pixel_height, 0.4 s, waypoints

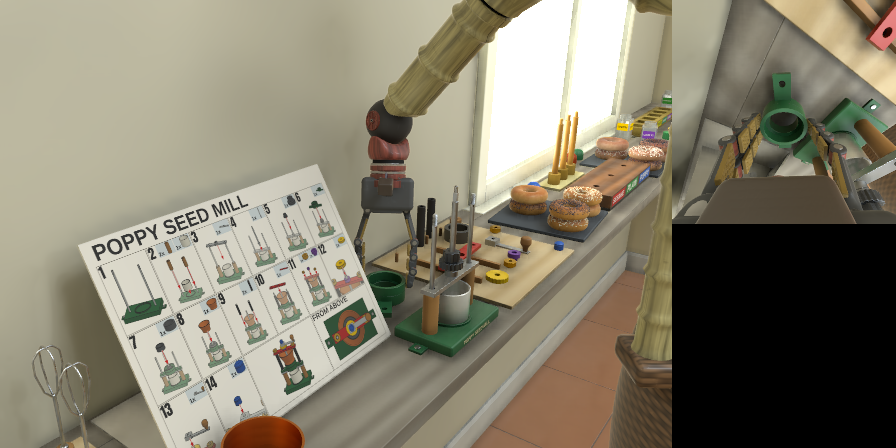R 85 510 1050, -3 96 -27, 100 0 -8, 72. Base. Camera 564, 0 36 93, 100 1 0

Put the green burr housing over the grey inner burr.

R385240124500500500490 B500500500
